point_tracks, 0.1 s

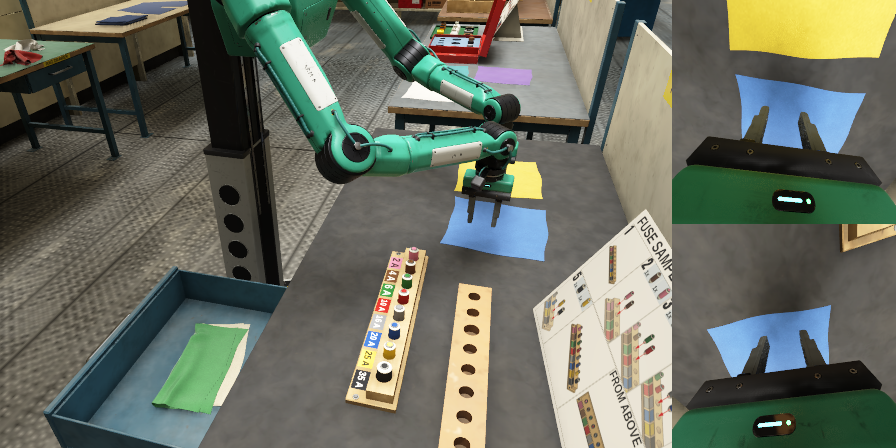R 359 -12 1249, 2 84 54, -93 -18 31, 45. L 426 -116 1407, 3 84 54, 93 18 -33, 44. Base. Camera 1555, -3 -84 -54
0: (488.3, 174.6, 1.184)
1: (495.0, 220.7, 1.239)
2: (467.7, 215.9, 1.260)
10: (495.4, 140.9, 1.342)
11: (501.2, 183.0, 1.396)
12: (477.3, 179.4, 1.417)
base: (0.000, 0.000, 0.000)

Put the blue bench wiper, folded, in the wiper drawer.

0: (498.7, 180.4, 1.184)
1: (505.3, 226.0, 1.239)
2: (477.8, 221.3, 1.260)
10: (505.0, 145.7, 1.342)
11: (511.1, 187.7, 1.395)
12: (486.4, 184.1, 1.417)
